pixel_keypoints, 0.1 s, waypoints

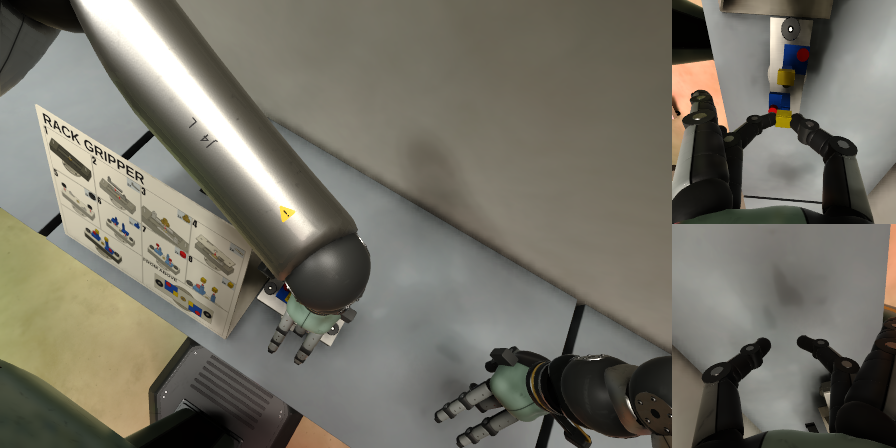R 253 261 555, -12 36 92, -72 61 -33, 30, tips 0 -25 145, 23 103 129, 0 23 147, -23 103 129. L -38 147 562, -14 39 91, 52 -75 40, 11, tips 0 15 144, 23 -86 142, 0 -14 146, -23 -78 145. Base. Camera 1582, 11 -36 -93

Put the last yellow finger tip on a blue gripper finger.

R694738499654713498639744501t500500500i500500500m500500500r500500500 L484607510481620504474634512t500476488i500496497m500536479r500500500 B500500500
